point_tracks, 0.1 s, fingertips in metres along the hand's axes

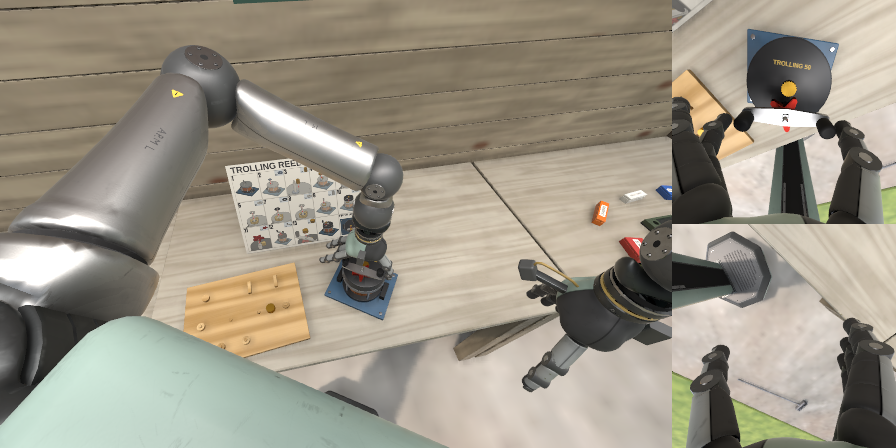R 322 176 410, -1 63 78, 58 -63 52, 126, tips 0 -75 145, 23 74 147, 0 74 147, -23 74 147. L 68 109 677, -1 59 80, 94 29 -20, 121, tips 0 70 146, 23 -100 131, 0 -69 147, -23 -100 131. Base. Head 20 51. Camera 1612, 0 -63 -78
0: (602.4, 306.3, 0.316)
1: (532.2, 379.6, 0.372)
2: (548.4, 299.0, 0.447)
3 thumb: (0.000, -0.075, 0.145)
4 index: (0.023, 0.074, 0.147)
5 middle: (0.000, 0.074, 0.147)
6 ring: (-0.023, 0.074, 0.147)
10: (366.1, 240.1, 0.581)
11: (387.9, 274.2, 0.663)
12: (335.5, 256.7, 0.691)
13 thumb: (0.000, 0.070, 0.146)
14 index: (0.023, -0.100, 0.131)
15 middle: (0.000, -0.069, 0.147)
16 ring: (-0.023, -0.100, 0.131)
base: (0.000, 0.000, 0.000)
head: (0.350, 0.890)

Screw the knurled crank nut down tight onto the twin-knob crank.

0: (602.4, 306.2, 0.316)
1: (532.2, 379.5, 0.372)
2: (548.4, 299.0, 0.447)
10: (366.2, 237.5, 0.573)
11: (388.2, 272.3, 0.655)
12: (335.3, 254.7, 0.683)
13 thumb: (0.000, 0.070, 0.145)
14 index: (0.023, -0.103, 0.129)
16 ring: (-0.023, -0.103, 0.129)
head: (0.348, 0.890)
